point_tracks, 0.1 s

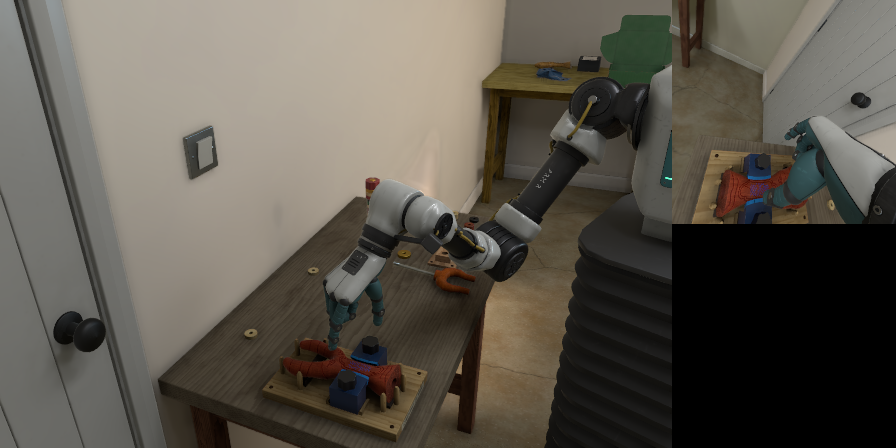R 33 179 952, 4 90 44, -79 29 -54, 57, tips 14 -2 124, 15 96 126, 7 44 74, -10 41 65, -21 39 59. Base. Camera 755, -4 -90 -44
0: (352.9, 267.7, 0.900)
1: (372.0, 320.7, 0.973)
2: (336.5, 338.9, 0.931)
3: (0.014, -0.002, 0.124)
4: (0.015, 0.096, 0.126)
5: (0.007, 0.044, 0.074)
6: (-0.010, 0.041, 0.065)
7: (-0.021, 0.039, 0.059)
base: (0.000, 0.000, 0.000)

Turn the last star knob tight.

done
